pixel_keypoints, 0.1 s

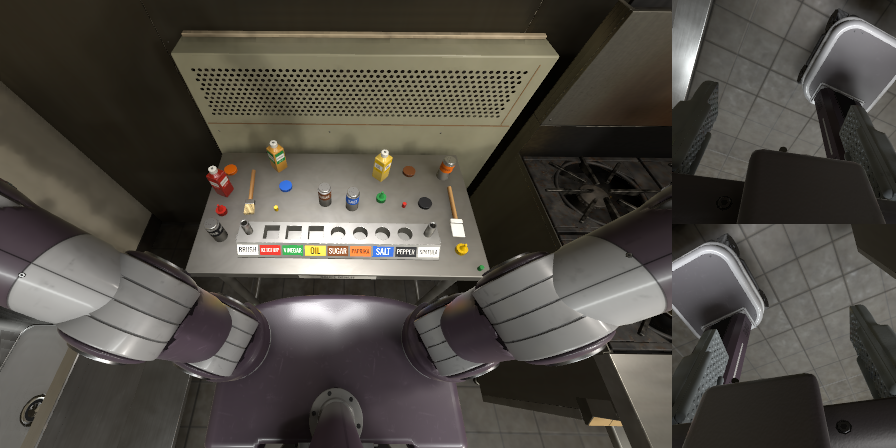R 458 168 613, 0 50 87, 97 23 -13, 94. L -454 162 616, 1 50 87, 97 -22 12, 94. Base. Head 0 60. Camera 1688, 0 -50 -87

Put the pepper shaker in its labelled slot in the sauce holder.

R730579503666593503717612502 L271573504334589503283607503 B552501499
